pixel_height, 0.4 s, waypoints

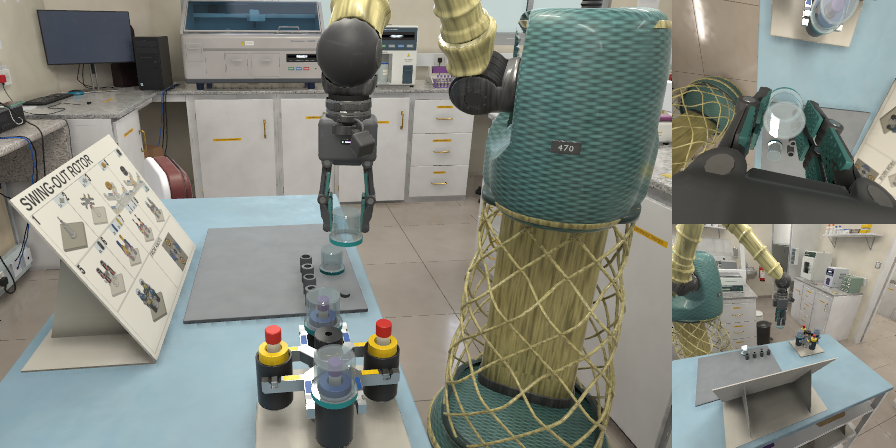R 17 265 705, 0 100 1, -100 0 4, 42. Camera 475, 0 37 93, 100 -1 0

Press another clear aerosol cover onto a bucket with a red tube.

R373258208499489499490
